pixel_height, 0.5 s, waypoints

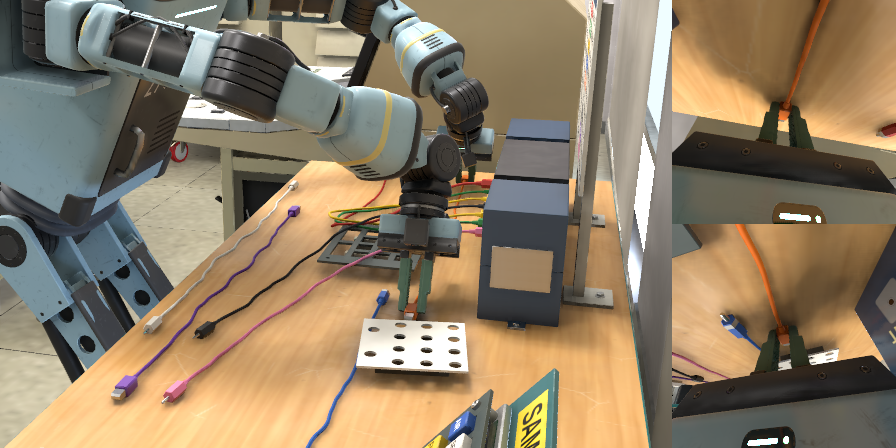R 109 512 1140, -12 86 -49, 97 -1 -25, 15. L 269 513 1779, 12 86 49, -97 0 25, 15. Base. Camera 528, 0 33 94, 100 0 0

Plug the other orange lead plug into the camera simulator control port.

R416254079500493500486 L465150077500511500485 B500500500
